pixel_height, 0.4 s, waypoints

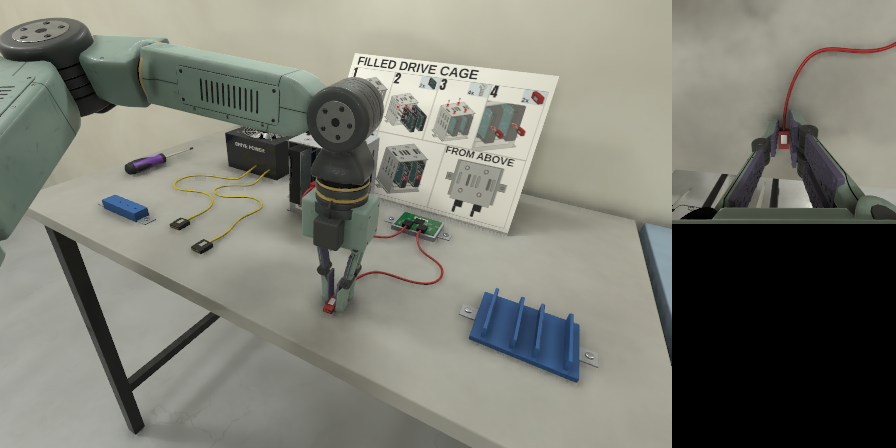R 16 350 405, 0 100 0, 92 0 -39, 13. Base. Camera 368, 2 51 86, 100 -4 0

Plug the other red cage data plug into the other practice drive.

R336288020500500500496
